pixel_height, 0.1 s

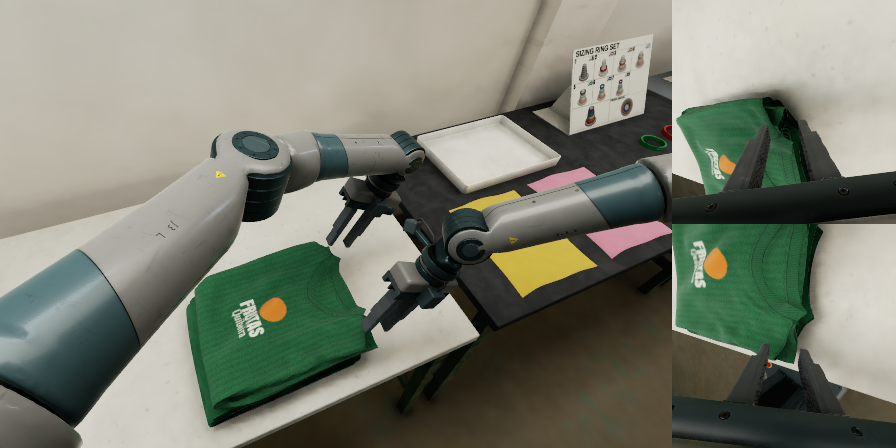R 81 621 288, -48 86 -16, 82 50 28, 40. L 8 622 503, -48 86 -16, 82 50 28, 40. Base. Head 0 48. Camera 736, 0 75 67, 100 0 0

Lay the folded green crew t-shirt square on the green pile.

R383319131502500492500 L342233132503499492500 B500500500
